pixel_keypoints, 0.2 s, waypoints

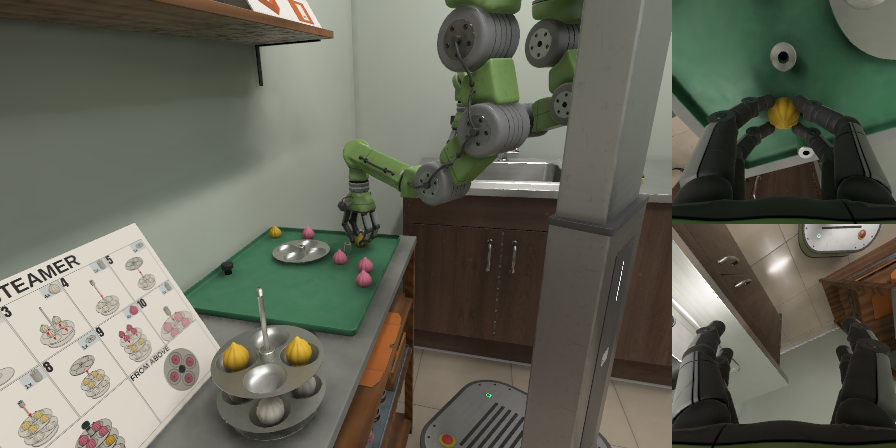R 452 -247 1454, 5 94 33, -73 27 -63, 126, tips 18 -74 147, 18 74 147, -18 74 147, -18 -74 147. L 75 43 1240, 5 94 34, -74 -19 64, 19, tips 18 17 147, 18 -18 147, -18 -19 147, -18 18 147. Base. Camera 490, -5 -94 -33

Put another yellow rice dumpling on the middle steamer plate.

R627344499636391500614400499 L522463500521519496527521504t500499498i500504497m500506497r500495497 B500500500
